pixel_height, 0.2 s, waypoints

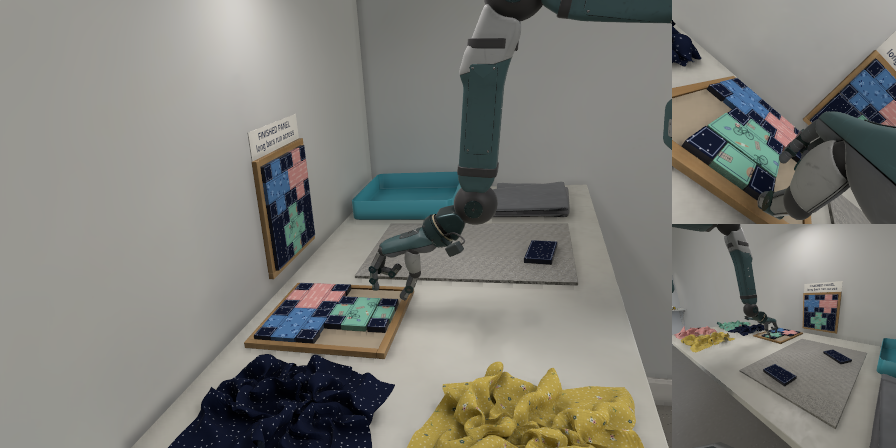R 57 470 1024, -27 96 6, -90 -27 35, 26, tips 15 18 125, 15 75 125, 6 44 74. Base. Camera 518, -3 30 95, 99 10 0

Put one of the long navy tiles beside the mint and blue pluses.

R399277064502502497510t500491500i500510500m500500500 B500500500
